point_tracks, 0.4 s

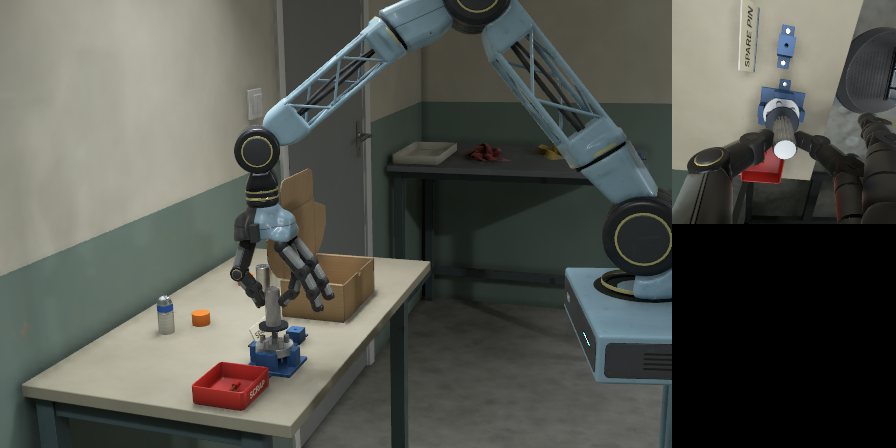R -119 134 1540, 8 97 23, 97 -2 -25, 21, tips 0 -23 175, 30 99 175, 0 21 177, -30 94 176. Camera 641, -3 -97 -24
0: (264.9, 232.7, 1.513)
1: (260.7, 295.1, 1.545)
2: (281.6, 295.2, 1.535)
3: (0.000, -0.023, 0.175)
4: (0.030, 0.099, 0.175)
5: (0.000, 0.021, 0.177)
6: (-0.030, 0.094, 0.176)

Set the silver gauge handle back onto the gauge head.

0: (265.2, 234.7, 1.515)
1: (264.6, 297.0, 1.546)
2: (278.1, 297.1, 1.539)
3: (0.000, 0.000, 0.165)
4: (0.030, 0.100, 0.175)
5: (0.000, -0.015, 0.159)
